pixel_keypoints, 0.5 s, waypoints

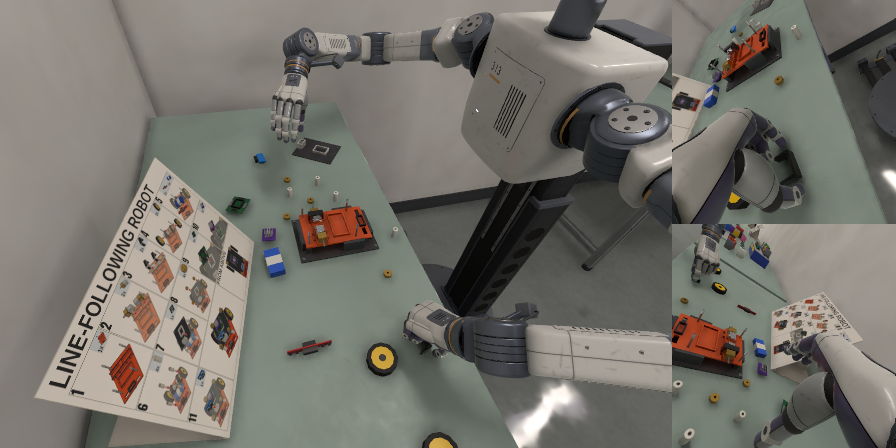R -102 -235 851, -8 89 46, -10 45 -89, 96, tips 15 -12 123, 21 106 124, 4 106 125, -13 107 122, -28 104 102. L 179 228 666, -4 68 73, 52 64 -56, 33, tips 15 -13 124, 15 -79 125, 6 -43 74, -10 -40 66, -22 -39 59. Base. Camera 657, 4 -68 -73

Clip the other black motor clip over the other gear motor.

R461287500t500500500i500500500m500500500r500500500l500500500 L603626508593682511580657502t500494500i500509500m500500500r500500500l501500499 B500500500
